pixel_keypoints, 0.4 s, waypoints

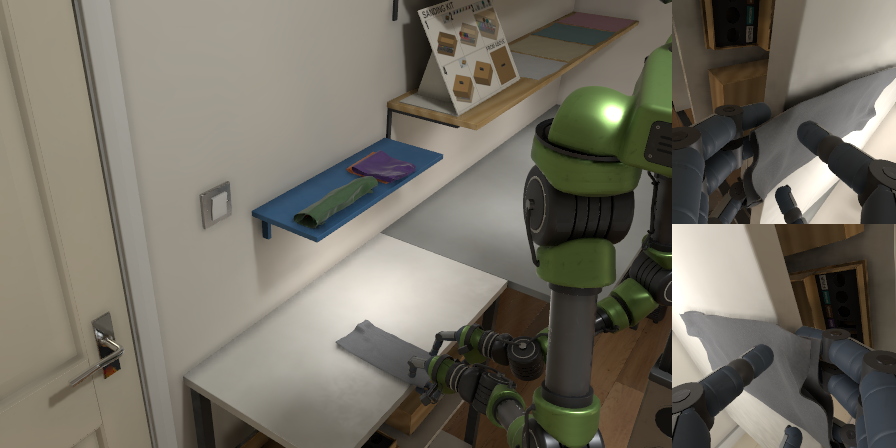R 247 325 1602, -59 43 68, 44 88 -17, 15, tips 0 -16 145, 12 16 147, -12 16 147. L 190 361 1538, -38 31 87, -63 -77 0, 19, tips 0 18 145, 12 -18 146, -12 -18 146. Camera 1093, 1 -87 -50

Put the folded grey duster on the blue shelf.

R638678499599695498604707500t500506500i500491499m500491499 L609724500578725500586739500t500495500i500507500m500505500
